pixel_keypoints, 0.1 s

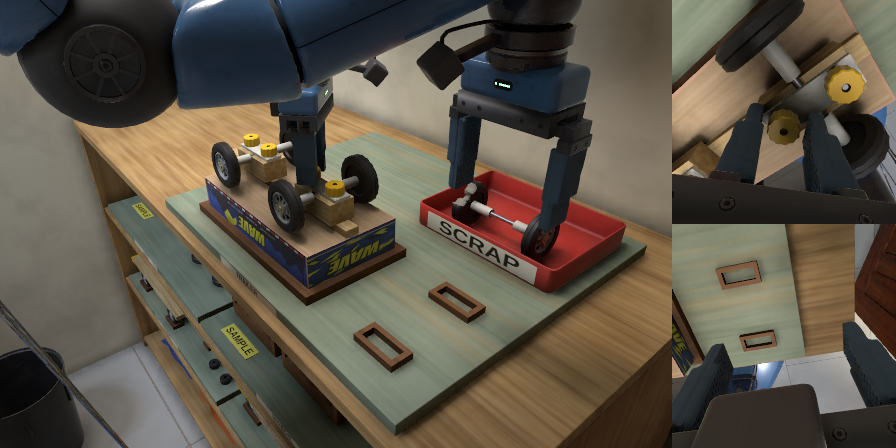R 160 -30 489, 3 86 52, 60 40 -69, 94. L -34 -76 708, 3 85 52, -20 51 -83, 35. Base. Camera 1248, -3 -86 -52

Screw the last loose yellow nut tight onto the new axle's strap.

R686260500 L469287500471427508478408492 B500500500
